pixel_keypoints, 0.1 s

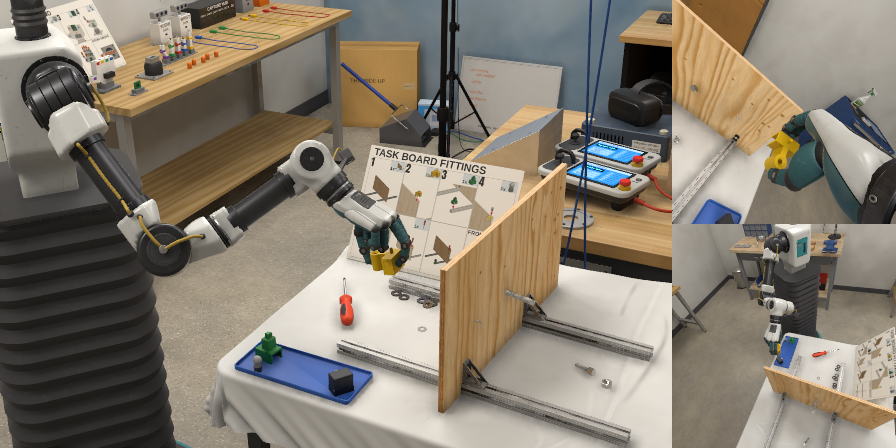R 90 61 1714, 19 91 36, 87 1 -49, 49, tips 15 14 125, 23 78 125, 7 78 125, -10 43 56, -22 42 51. Base. Camera 1853, -3 -90 -44

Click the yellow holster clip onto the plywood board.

R558433478554524478581527481t504544485i498477494m499477493r500499500l500500500 B500500500
